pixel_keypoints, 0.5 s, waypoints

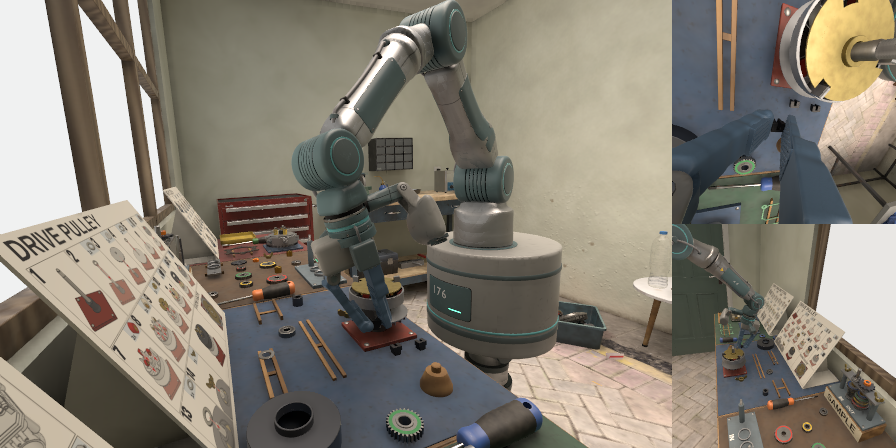R 67 144 494, 32 92 22, 91 -36 19, 15. Base. Camera 300, -5 -99 -16

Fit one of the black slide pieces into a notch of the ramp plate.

R514435565527542580540530593 B500500500
